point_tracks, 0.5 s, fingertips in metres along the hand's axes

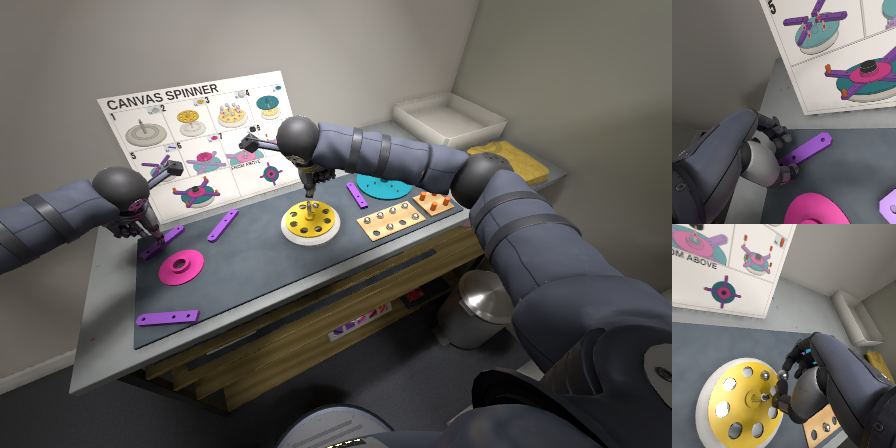R -55 -83 631, 1 68 73, 19 -72 67, 5, tips 17 32 107, 19 60 108, 6 44 67, -10 42 59, -22 40 54. L -438 27 603, 0 68 74, 88 36 -33, 32, tips 15 -23 125, 24 -70 126, 6 -70 125, -10 -40 66, -21 -39 59. Base. Camera 1362, 0 -68 -74
0: (309.0, 146.4, 0.543)
1: (311.7, 193.1, 0.622)
2: (314.2, 186.7, 0.639)
3 thumb: (0.017, 0.032, 0.107)
4 index: (0.019, 0.060, 0.108)
5 middle: (0.006, 0.044, 0.067)
6 ring: (-0.010, 0.042, 0.059)
7 little: (-0.022, 0.040, 0.054)
10: (120.8, 196.5, 0.514)
11: (159.1, 238.4, 0.594)
12: (145.2, 230.3, 0.611)
13 thumb: (0.015, -0.023, 0.125)
14 index: (0.024, -0.070, 0.126)
15 middle: (0.006, -0.070, 0.125)
16 ring: (-0.010, -0.040, 0.066)
17 little: (-0.021, -0.039, 0.059)
base: (0.000, 0.000, 0.000)

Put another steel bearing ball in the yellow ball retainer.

0: (297.1, 163.4, 0.588)
1: (300.9, 204.2, 0.669)
2: (303.2, 198.8, 0.683)
3 thumb: (0.018, 0.033, 0.105)
4 index: (0.019, 0.057, 0.107)
7 little: (-0.021, 0.040, 0.054)
10: (120.7, 196.4, 0.514)
11: (159.1, 238.3, 0.594)
12: (145.2, 230.2, 0.611)
13 thumb: (0.015, -0.022, 0.125)
